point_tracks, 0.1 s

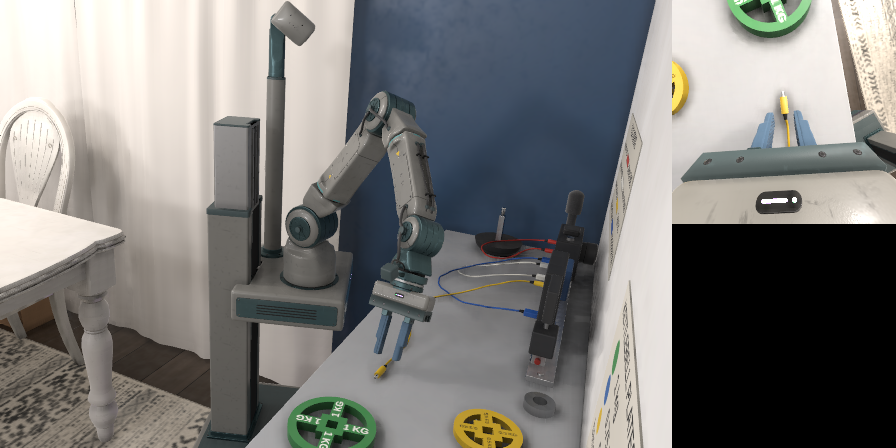R 98 238 1036, -28 96 -4, -85 -23 47, 27. Base. Camera 599, 6 -94 -33
0: (404.8, 288.2, 1.040)
1: (398.7, 354.1, 1.024)
2: (376.0, 345.5, 1.047)
base: (0.000, 0.000, 0.000)

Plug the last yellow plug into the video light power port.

0: (399.9, 298.9, 1.039)
1: (394.5, 365.1, 1.022)
2: (371.6, 356.7, 1.044)
